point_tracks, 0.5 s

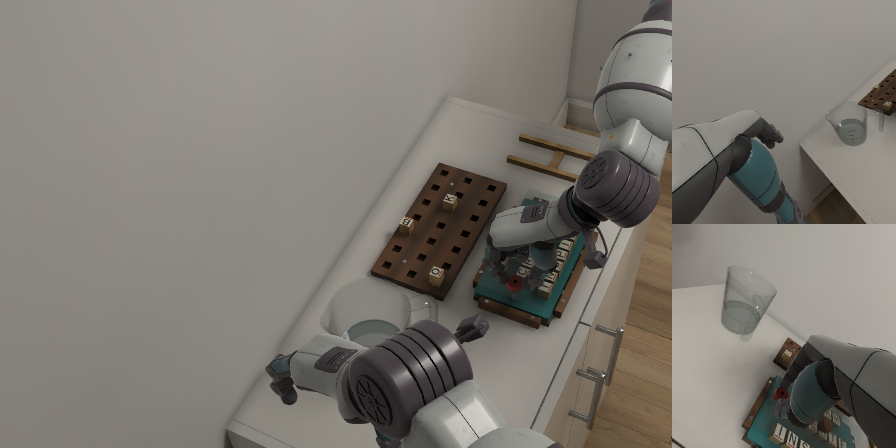R 276 82 1449, 7 65 76, -91 -26 31, 7, tips 21 39 153, 23 78 154, 9 55 79. L 10 215 1055, 9 66 75, 76 44 -48, 119, tips 22 14 152, 30 -130 154, 6 -130 154. Camera 1242, -9 -65 -75
0: (521.2, 225.8, 1.358)
1: (523.9, 279.0, 1.444)
2: (506.5, 274.0, 1.453)
3: (0.021, 0.039, 0.153)
4: (0.023, 0.078, 0.154)
5: (0.009, 0.055, 0.079)
10: (334.6, 356.7, 0.965)
11: (393.1, 450.7, 1.022)
12: (297.7, 383.2, 1.088)
13: (0.022, 0.014, 0.152)
14: (0.030, -0.130, 0.154)
15: (0.006, -0.130, 0.154)

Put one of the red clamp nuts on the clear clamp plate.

0: (521.2, 225.9, 1.358)
1: (523.3, 279.0, 1.445)
2: (506.9, 274.3, 1.453)
3: (0.005, 0.041, 0.153)
4: (0.039, 0.075, 0.154)
5: (0.009, 0.055, 0.085)
10: (334.7, 356.6, 0.965)
11: (393.2, 450.7, 1.022)
12: (297.8, 383.2, 1.088)
